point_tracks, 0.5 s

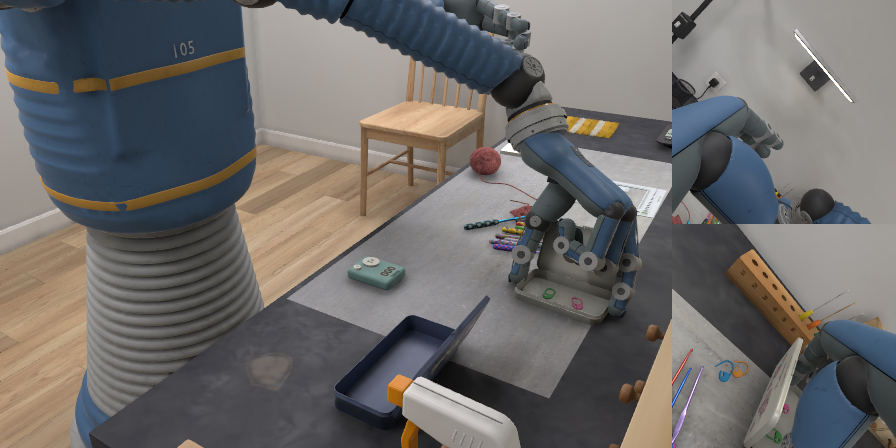R 344 89 942, -19 97 17, 78 26 -57, 83, tips 25 0 199, 26 148 200, 10 69 115, -18 65 102. L 231 -335 1122, -1 55 -83, -100 5 4, 154, tips 26 17 196, 37 -167 199, 7 -168 200, -22 -169 194. Camera 524, -2 -90 -44
0: (588.8, 204.4, 0.921)
1: (534.4, 272.9, 0.971)
2: (603.2, 294.4, 0.912)
3: (0.025, 0.000, 0.199)
4: (0.026, 0.148, 0.200)
5: (0.010, 0.069, 0.115)
6: (-0.018, 0.065, 0.102)
10: (455.7, 13.4, 1.222)
11: (416.6, 35.5, 1.125)
12: (515.9, 29.5, 1.118)
13: (0.026, 0.017, 0.196)
14: (0.037, -0.167, 0.199)
15: (0.007, -0.168, 0.200)
16: (-0.022, -0.169, 0.194)

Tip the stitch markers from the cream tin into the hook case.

0: (585.4, 176.9, 0.891)
1: (537.6, 249.1, 0.949)
2: (594.8, 267.9, 0.891)
3: (0.027, 0.013, 0.200)
4: (0.027, 0.134, 0.201)
5: (0.011, 0.070, 0.104)
6: (-0.018, 0.066, 0.093)
10: (455.7, 13.4, 1.222)
11: (416.5, 35.5, 1.125)
12: (515.9, 29.5, 1.118)
